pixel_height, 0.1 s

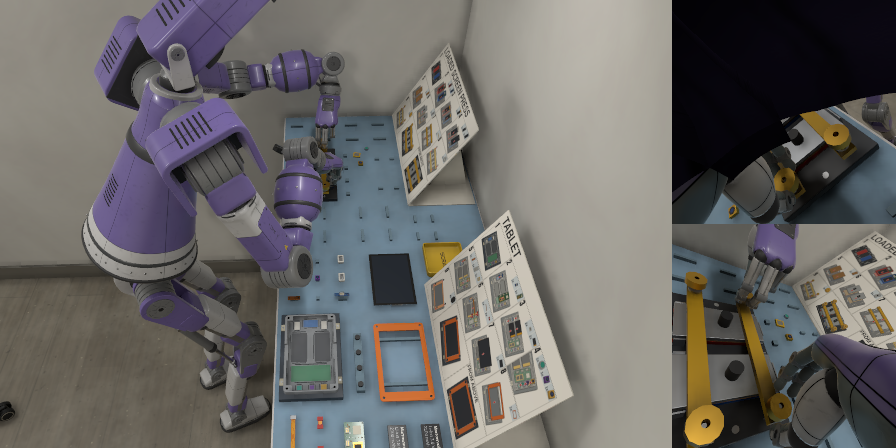R -29 1057 1124, 0 100 0, 64 0 77, 35, tips 10 24 123, 26 73 125, 6 75 126, -10 42 59. L -37 1058 1321, -1 100 0, 9 0 100, 18, tips 11 -33 123, 25 -65 125, 6 -66 125, -10 -43 56. Base. Camera 1112, 0 74 68, 100 0 0

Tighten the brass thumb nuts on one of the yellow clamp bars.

R324184054500500500505t505496501i499501500m501499500r500498506 L323139055500501500482t497471487i497517494m499518492r500501500 B500500500
